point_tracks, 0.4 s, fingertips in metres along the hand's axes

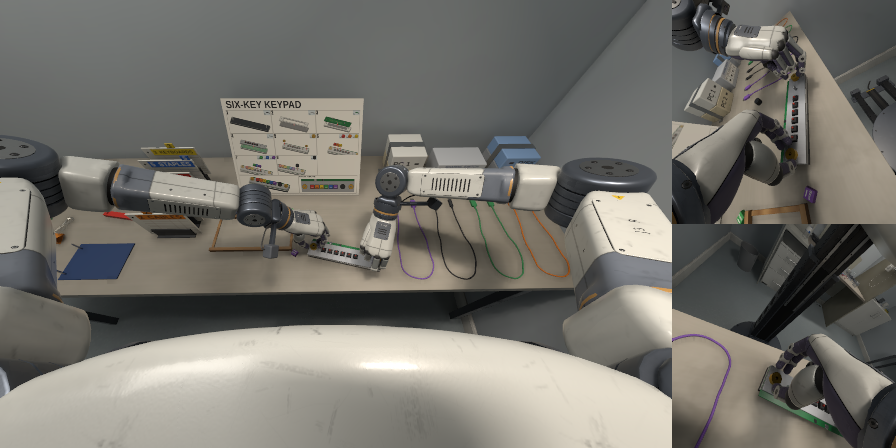R 118 93 622, 0 53 85, -26 82 -51, 22, tips 15 28 124, 24 65 125, 6 65 125, -10 40 66, -22 39 60. L -67 57 644, 0 53 85, -97 19 -12, 22, tips 15 -29 124, 23 -65 125, 6 -66 126, -10 -40 66, -21 -39 59. Base. Head 0 58. Camera 627, 0 -53 -85
0: (386.1, 235.7, 0.520)
1: (378.7, 249.8, 0.632)
2: (376.2, 263.3, 0.611)
3 thumb: (0.015, 0.028, 0.124)
4 index: (0.024, 0.065, 0.125)
5 middle: (0.006, 0.065, 0.125)
6 ring: (-0.010, 0.040, 0.066)
7 little: (-0.022, 0.039, 0.060)
10: (307.5, 220.3, 0.542)
11: (304.5, 244.3, 0.642)
12: (318.8, 241.3, 0.647)
13 thumb: (0.015, -0.029, 0.124)
14 index: (0.023, -0.065, 0.125)
15 middle: (0.006, -0.066, 0.126)
16 ring: (-0.010, -0.040, 0.066)
17 little: (-0.021, -0.039, 0.059)
base: (0.000, 0.000, 0.000)
head: (0.001, 1.013)

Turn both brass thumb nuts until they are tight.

0: (385.5, 236.0, 0.521)
1: (372.1, 251.4, 0.632)
2: (382.9, 262.1, 0.615)
3 thumb: (0.014, 0.028, 0.124)
4 index: (0.024, 0.064, 0.125)
5 middle: (0.006, 0.066, 0.125)
6 ring: (-0.010, 0.040, 0.065)
7 little: (-0.021, 0.039, 0.060)
10: (307.6, 220.7, 0.542)
11: (306.4, 247.9, 0.636)
12: (317.1, 238.4, 0.652)
13 thumb: (0.016, -0.028, 0.124)
head: (0.002, 1.013)
